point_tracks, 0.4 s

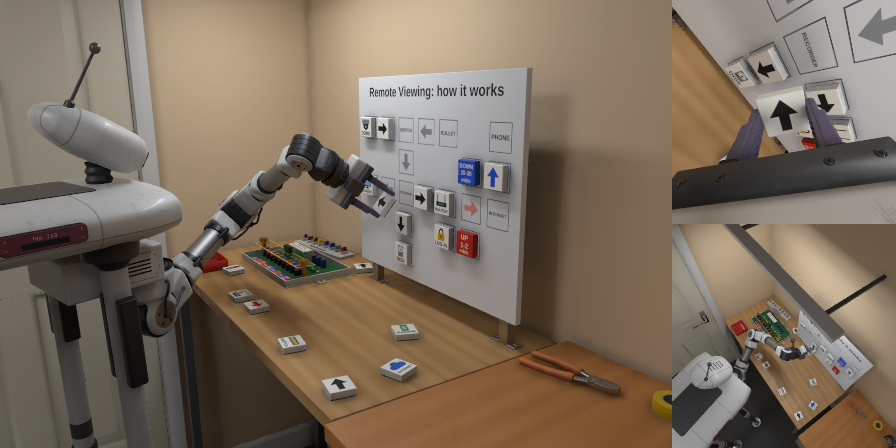R 106 -50 1305, 78 46 41, 56 -82 -15, 49. Base. Camera 523, -3 -97 -23
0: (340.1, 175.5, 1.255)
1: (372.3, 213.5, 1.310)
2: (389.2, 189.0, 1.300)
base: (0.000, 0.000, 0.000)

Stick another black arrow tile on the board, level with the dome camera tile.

0: (343.3, 156.5, 1.218)
1: (385.4, 181.8, 1.277)
2: (393.7, 156.9, 1.266)
